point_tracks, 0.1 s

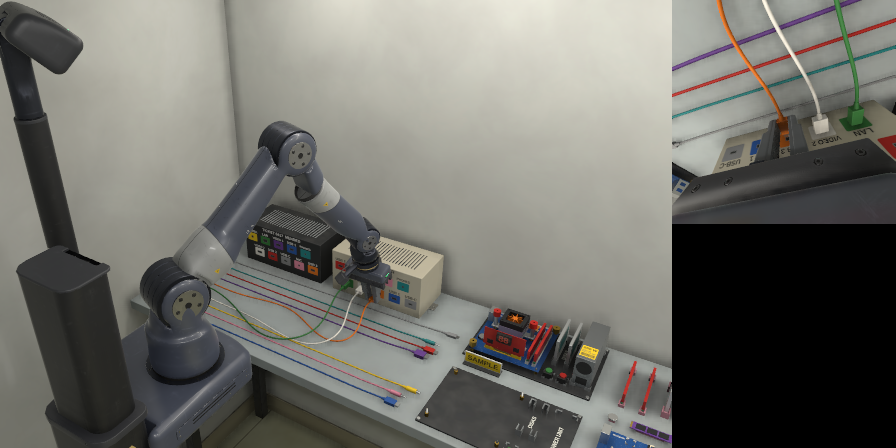R 96 191 1686, 15 74 65, -84 -25 48, 15. Base. Camera 1825, -1 -88 -48
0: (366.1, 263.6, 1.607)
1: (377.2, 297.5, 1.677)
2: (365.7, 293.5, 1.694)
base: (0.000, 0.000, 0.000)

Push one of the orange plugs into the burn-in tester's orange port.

0: (366.4, 263.2, 1.609)
1: (375.1, 296.2, 1.682)
2: (368.5, 293.9, 1.692)
